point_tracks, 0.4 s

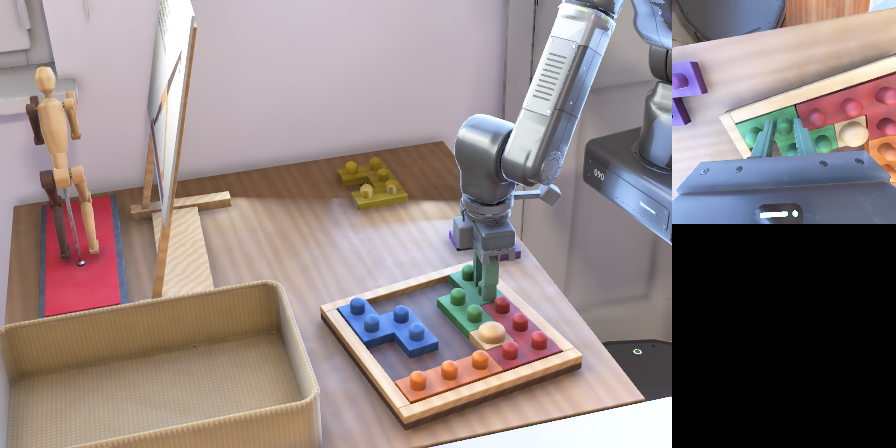R 216 88 1432, 5 86 51, 18 50 -85, 27. Camera 863, -5 -86 -51
0: (486.4, 212.6, 1.371)
1: (479.3, 275.1, 1.452)
2: (489.1, 292.9, 1.413)

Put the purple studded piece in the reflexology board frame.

0: (490.1, 166.6, 1.385)
1: (483.8, 230.3, 1.468)
2: (491.5, 248.3, 1.425)
